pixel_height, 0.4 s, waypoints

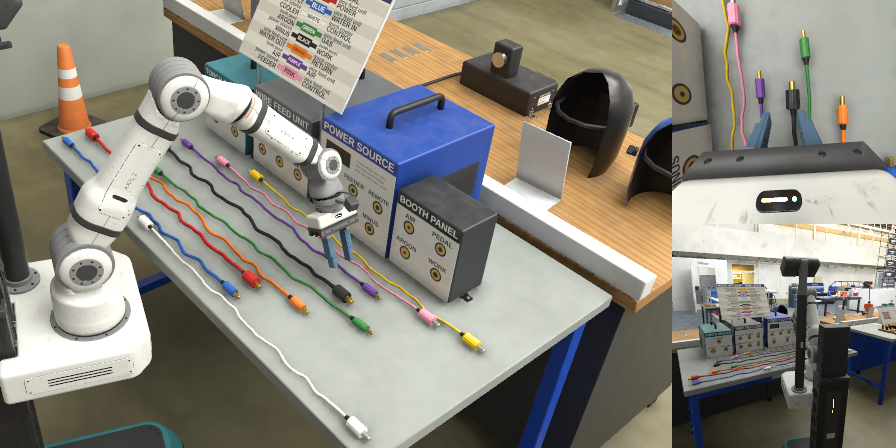R 91 1075 1354, 26 92 -29, -74 -1 -67, 37. Base. Camera 1162, 4 59 81, 100 -7 0

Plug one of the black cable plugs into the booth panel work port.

R341275063500515500500 B500500500
